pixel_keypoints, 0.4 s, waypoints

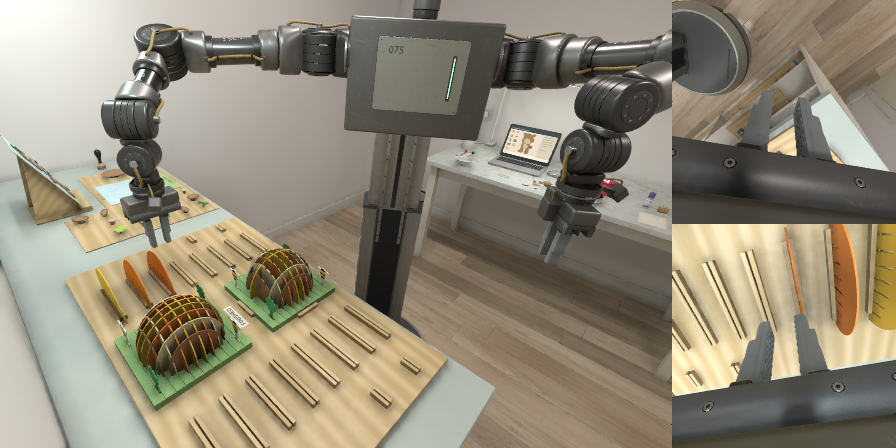R -426 37 836, -5 86 50, -69 33 -65, 22. L 421 58 682, -5 86 50, -12 49 -86, 22. Base. Camera 613, 5 -86 -50

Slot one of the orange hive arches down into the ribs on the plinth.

R308480507 L734462499 B500500500
